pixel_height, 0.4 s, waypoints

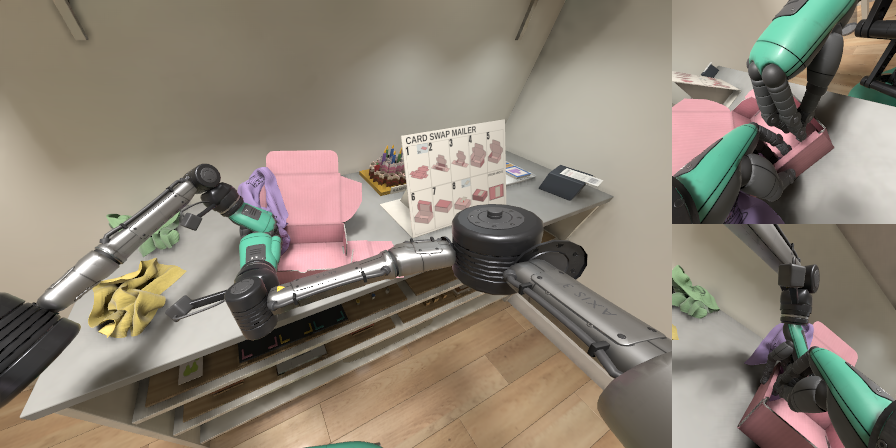R -168 400 334, -12 86 49, -21 -51 84, 0, tips 15 51 122, 22 52 126, 5 49 124, -13 51 122, -28 53 110. L -183 442 394, -7 100 1, -100 -7 1, 5, tips 17 -36 123, 27 -57 125, 1 -56 123, -10 -43 56, -22 -42 51. Base. Head -6 33. Camera 489, 1 66 75, 100 -1 0

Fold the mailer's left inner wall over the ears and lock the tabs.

R260261080t504525485i497480491m500492496r500501500l500500500 L262251045500500500495t504463480i493518492m504515492r500500500l501500500 B500500500 E501500
